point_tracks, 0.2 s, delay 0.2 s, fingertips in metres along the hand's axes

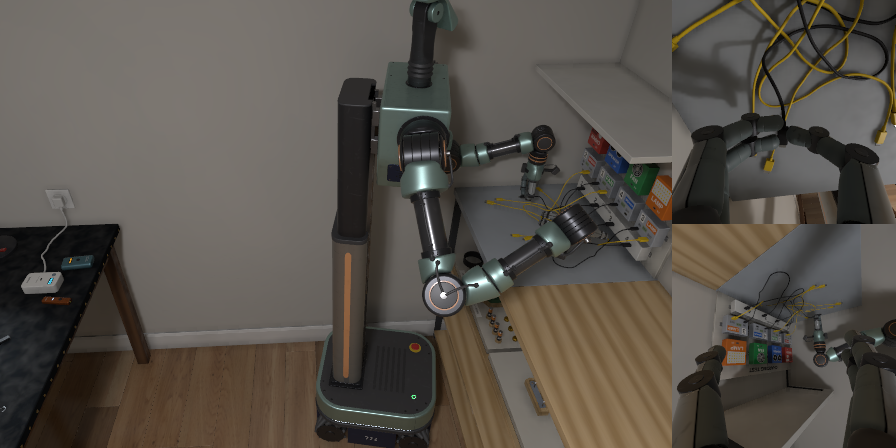R 610 8 1332, 40 3 91, -87 -29 39, 126, tips 0 -75 146, 12 74 147, -12 74 147. L 680 -97 1848, -1 79 61, -18 60 -78, 4, tips 0 11 129, 12 -9 131, -12 -12 131. Base. Camera 1096, 0 -80 -60
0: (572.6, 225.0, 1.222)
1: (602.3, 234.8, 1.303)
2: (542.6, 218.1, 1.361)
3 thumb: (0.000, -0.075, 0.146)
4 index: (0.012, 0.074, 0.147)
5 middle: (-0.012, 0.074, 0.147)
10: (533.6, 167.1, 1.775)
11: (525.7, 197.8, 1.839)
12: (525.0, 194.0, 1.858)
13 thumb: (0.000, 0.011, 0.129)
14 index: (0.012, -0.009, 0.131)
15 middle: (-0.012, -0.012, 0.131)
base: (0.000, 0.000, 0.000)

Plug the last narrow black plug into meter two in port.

0: (572.5, 225.1, 1.222)
1: (602.2, 234.9, 1.303)
2: (542.5, 218.2, 1.361)
10: (544.4, 160.3, 1.782)
11: (533.4, 189.9, 1.852)
12: (536.3, 187.9, 1.863)
13 thumb: (0.000, -0.008, 0.115)
14 index: (0.012, 0.007, 0.120)
15 middle: (-0.012, 0.007, 0.119)
